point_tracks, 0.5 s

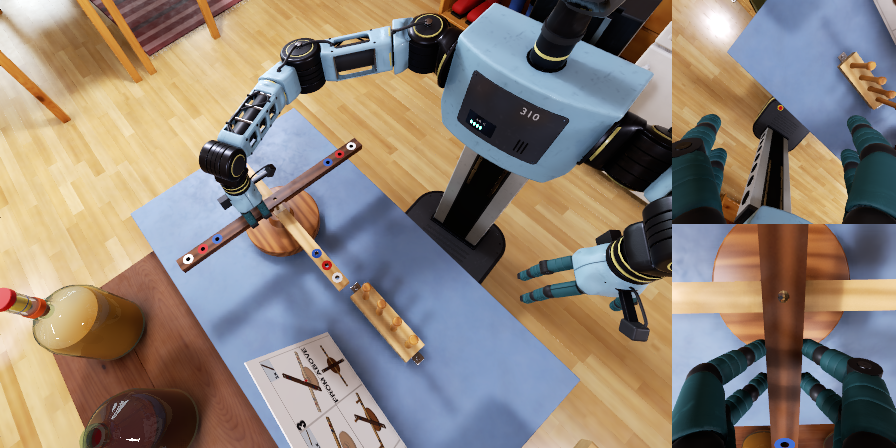R -203 -26 881, 6 43 90, 63 68 -37, 26, tips 19 -21 130, 19 21 131, -19 21 131, -19 -21 131. L 370 104 559, 5 42 90, -99 -7 9, 112, tips 19 66 131, 19 -66 131, -19 -66 131, -19 66 131. Base. Camera 910, -5 -43 -90
0: (238.5, 187.2, 0.773)
1: (248.5, 206.4, 0.890)
2: (258.4, 218.8, 0.873)
3: (0.019, -0.021, 0.130)
4: (0.019, 0.021, 0.131)
5: (-0.019, 0.021, 0.131)
6: (-0.019, -0.021, 0.131)
10: (621.3, 264.6, 0.450)
11: (526.2, 285.3, 0.565)
12: (614.2, 292.5, 0.553)
13: (0.019, 0.066, 0.131)
14: (0.019, -0.066, 0.131)
15: (-0.019, -0.066, 0.131)
16: (-0.019, 0.066, 0.131)
base: (0.000, 0.000, 0.000)

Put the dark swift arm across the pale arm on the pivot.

0: (237.0, 187.9, 0.776)
1: (248.3, 208.8, 0.890)
2: (255.1, 217.1, 0.879)
3: (0.019, -0.003, 0.123)
4: (0.019, -0.007, 0.118)
5: (-0.019, -0.007, 0.118)
6: (-0.019, 0.007, 0.118)
10: (621.7, 264.7, 0.450)
11: (526.4, 285.4, 0.565)
12: (614.5, 292.5, 0.553)
